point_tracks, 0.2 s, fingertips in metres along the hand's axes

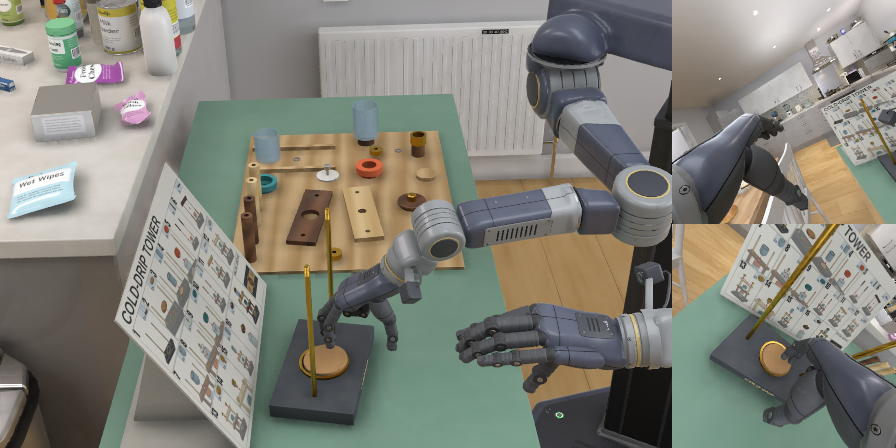R 39 182 1447, 4 83 55, -98 -7 17, 80, tips 15 -1 124, 24 94 125, 7 95 125, -10 40 66, -21 39 60. L 190 160 1076, -69 53 49, 72 53 45, 96, tips 15 12 123, 21 -106 124, 4 -106 125, -13 -107 122, -28 -104 102. Base. Camera 1013, -3 -84 -54
0: (358.2, 278.0, 1.380)
1: (391.9, 342.3, 1.438)
2: (328.4, 336.6, 1.455)
3 thumb: (0.015, -0.001, 0.124)
4 index: (0.024, 0.094, 0.125)
5 middle: (0.007, 0.095, 0.125)
6 ring: (-0.010, 0.040, 0.066)
7 little: (-0.021, 0.039, 0.060)
10: (584.0, 310.3, 1.017)
11: (530.5, 383.1, 1.102)
12: (466.1, 337.2, 1.050)
13 thumb: (0.015, 0.012, 0.123)
14 index: (0.021, -0.106, 0.124)
15 middle: (0.004, -0.106, 0.125)
16 ring: (-0.013, -0.107, 0.122)
17 little: (-0.028, -0.104, 0.102)
base: (0.000, 0.000, 0.000)

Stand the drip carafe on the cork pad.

0: (376.2, 259.5, 1.407)
1: (408.9, 323.6, 1.464)
2: (346.6, 317.5, 1.483)
7 little: (-0.021, 0.039, 0.059)
10: (584.2, 309.9, 1.017)
11: (530.9, 382.9, 1.102)
12: (466.3, 337.0, 1.050)
